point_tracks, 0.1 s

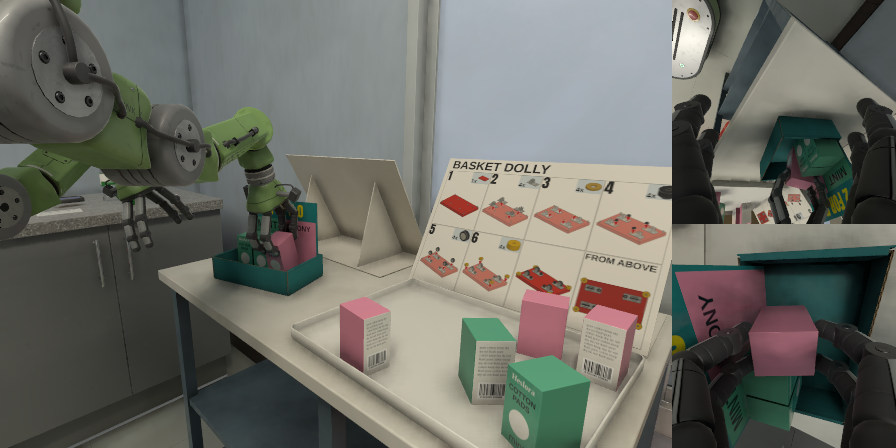R -130 40 864, 16 87 46, -46 48 -74, 52, tips 18 -34 146, 18 34 146, -18 34 146, -18 -34 146. L -392 12 871, 37 88 30, 23 -40 89, 126, tips 19 74 147, 18 -74 146, -18 -74 146, -18 74 147. Base. Camera 320, -1 -97 -23
0: (264.3, 192.3, 0.808)
1: (286.4, 232.6, 0.891)
2: (267.9, 249.1, 0.837)
3: (0.018, -0.034, 0.146)
4: (0.018, 0.034, 0.146)
5: (-0.018, 0.034, 0.146)
6: (-0.018, -0.034, 0.146)
10: (135.1, 180.4, 0.834)
11: (181.6, 216.0, 0.936)
12: (141.3, 242.8, 0.806)
13: (0.019, 0.074, 0.147)
14: (0.018, -0.074, 0.146)
15: (-0.018, -0.074, 0.146)
16: (-0.018, 0.074, 0.147)
base: (0.000, 0.000, 0.000)

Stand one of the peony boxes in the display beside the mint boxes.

0: (264.2, 192.9, 0.808)
1: (286.7, 232.7, 0.892)
2: (267.5, 249.9, 0.836)
3: (0.018, -0.036, 0.146)
4: (0.018, 0.036, 0.146)
5: (-0.018, 0.036, 0.146)
6: (-0.018, -0.036, 0.146)
10: (135.1, 180.4, 0.834)
11: (181.6, 216.1, 0.935)
12: (141.3, 242.8, 0.806)
13: (0.018, 0.075, 0.146)
14: (0.018, -0.075, 0.147)
16: (-0.018, 0.075, 0.147)
